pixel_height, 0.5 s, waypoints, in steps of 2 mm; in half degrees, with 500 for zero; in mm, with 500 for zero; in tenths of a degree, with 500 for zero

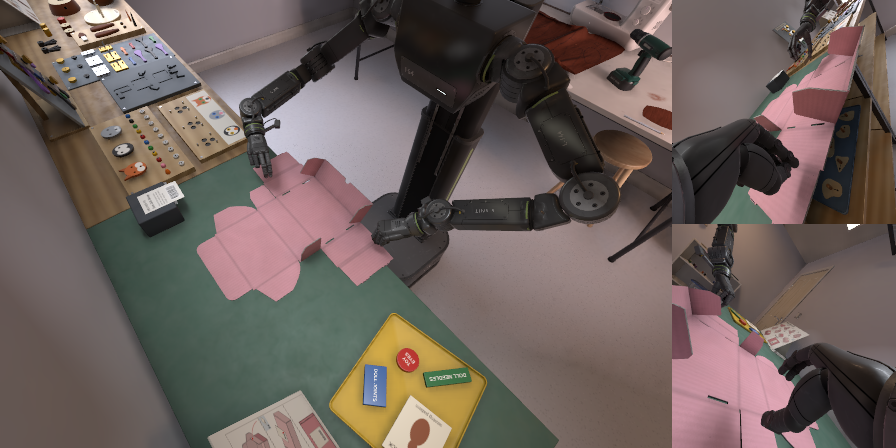R -188 764 712, 15 83 -54, 22 -56 -80, 49, tips 13 9 104, 20 70 105, 6 70 105, -8 34 55, -18 32 50. L 154 805 497, -25 97 1, 97 25 -2, 0, tips 12 -40 99, 21 -40 105, 3 -40 104, -8 -35 49, -18 -34 45. Base. Camera 1629, 3 83 56, 100 -4 0

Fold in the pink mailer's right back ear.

R250172425486513498501t500500500i500500500m500500500l500501499 L377244395500500500500t497505502i500500501m500499501r500500501l500500501 B500500500
